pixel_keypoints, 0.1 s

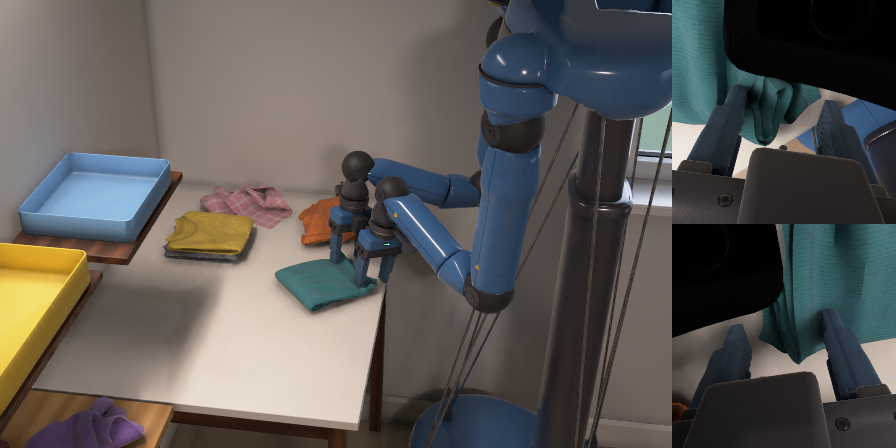R 25 74 2235, -11 91 40, -86 12 -50, 56. L 81 122 2155, -18 85 50, 86 -11 50, 56. Base. Camera 1232, 0 -86 -51

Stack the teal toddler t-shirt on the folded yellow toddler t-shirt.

R516477500 L544514501 B500500500
